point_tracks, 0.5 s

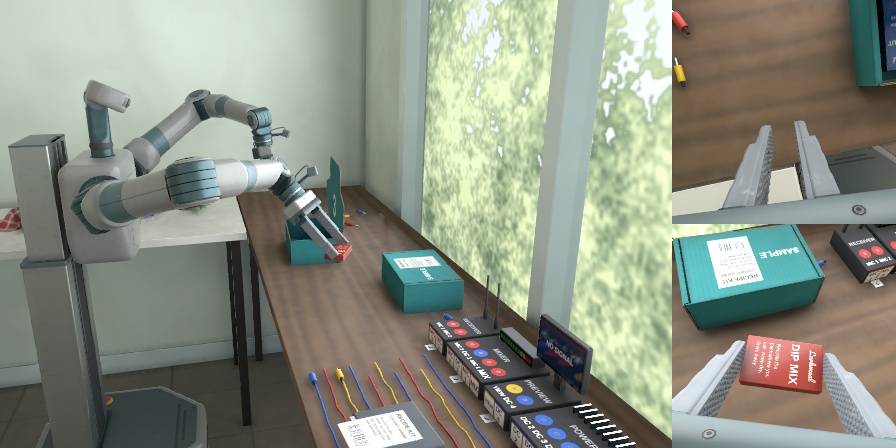R 4 62 1521, 65 76 4, -28 29 -92, 84. L -230 -124 2079, 14 94 32, 16 30 -94, 24. Base. Camera 655, -1 -95 -30
0: (306.8, 212.0, 1.516)
1: (341.9, 240.1, 1.568)
2: (330.9, 252.8, 1.473)
10: (265.4, 156.3, 2.040)
11: (271.6, 190.1, 2.058)
12: (271.0, 187.1, 2.099)
base: (0.000, 0.000, 0.000)

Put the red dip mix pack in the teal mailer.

0: (290.2, 197.3, 1.655)
1: (320.4, 222.1, 1.723)
2: (316.4, 232.8, 1.626)
10: (265.3, 156.3, 2.041)
11: (271.6, 190.1, 2.058)
12: (271.0, 187.2, 2.100)
